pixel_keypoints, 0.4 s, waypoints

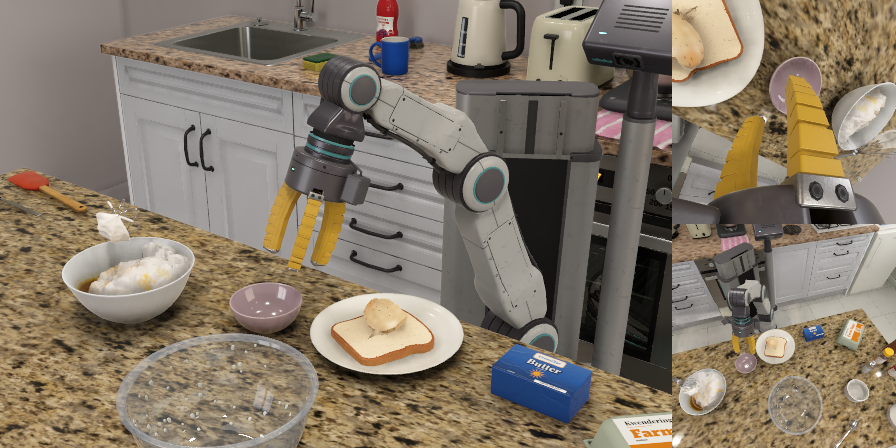R -56 47 1135, -30 93 22, -82 -13 -56, 55. Camera 601, -2 -91 -41

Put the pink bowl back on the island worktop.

R490405496488535498438524495
